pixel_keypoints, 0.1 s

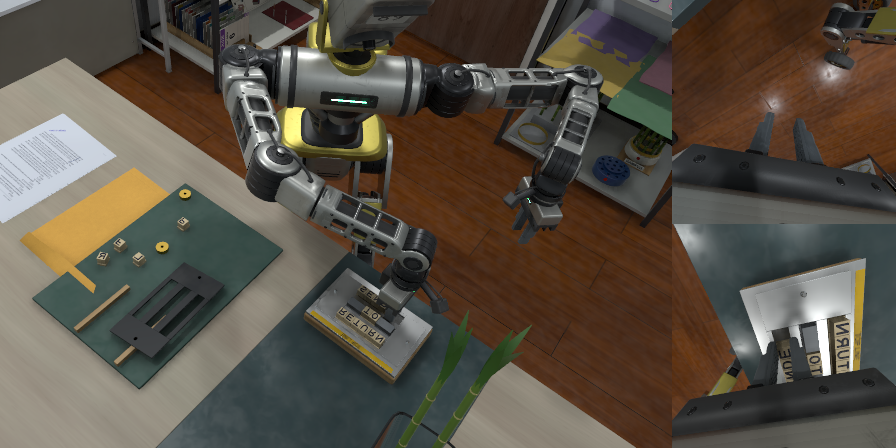R 117 176 1204, -12 63 77, -60 57 -56, 17. L 404 18 1295, -13 63 77, -17 -78 61, 28. Base. Camera 1075, 13 -63 -77

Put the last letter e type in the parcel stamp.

R568579501560621499551636502 L704457500 B500500500
